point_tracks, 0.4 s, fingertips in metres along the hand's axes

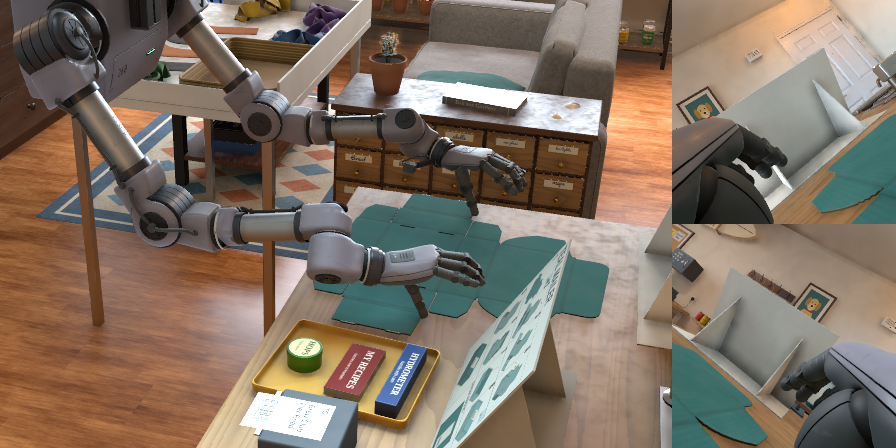R 194 117 1716, 65 65 39, 76 -60 -25, 96, tips 15 -12 123, 26 105 124, 5 106 125, -16 106 122, -40 102 103. L 325 -50 2048, 52 85 0, -62 38 69, 96, tips 15 11 123, 26 -105 124, 5 -106 125, -16 -106 122, -40 -102 103. Base. Camera 1781, 2 -89 -46
0: (404.7, 246.2, 1.669)
1: (421.7, 310.9, 1.730)
2: (474.9, 271.4, 1.701)
3 thumb: (0.015, -0.012, 0.123)
4 index: (0.026, 0.105, 0.124)
5 middle: (0.005, 0.106, 0.125)
6 ring: (-0.016, 0.106, 0.122)
7 little: (-0.040, 0.102, 0.103)
10: (462.9, 148.6, 2.048)
11: (473.4, 209.4, 2.088)
12: (514.5, 187.1, 2.008)
13 thumb: (0.015, 0.011, 0.123)
14 index: (0.026, -0.105, 0.124)
15 middle: (0.005, -0.106, 0.125)
16 ring: (-0.016, -0.106, 0.122)
17 little: (-0.040, -0.102, 0.103)
base: (0.000, 0.000, 0.000)

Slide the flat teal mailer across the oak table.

0: (369.6, 241.2, 1.684)
1: (387.6, 305.6, 1.746)
2: (439.9, 266.4, 1.716)
10: (421.6, 143.3, 2.070)
11: (432.8, 203.7, 2.110)
12: (471.9, 181.3, 2.030)
13 thumb: (0.015, 0.012, 0.123)
